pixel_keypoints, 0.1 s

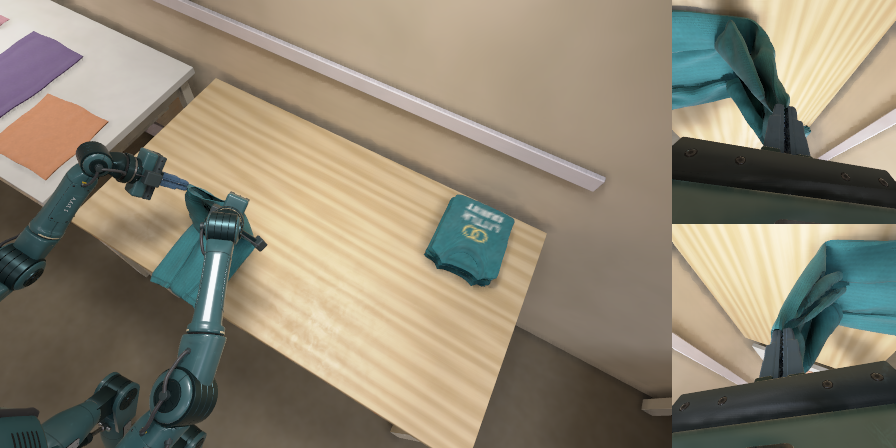R -254 -30 945, -16 -19 97, -43 90 11, 2. L -400 -102 982, 58 18 79, 43 -90 -11, 3. Base. Camera 1844, 3 -46 -89

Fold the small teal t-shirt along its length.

R392493500400477501397484500 L300420499349432499344448500 B500500500
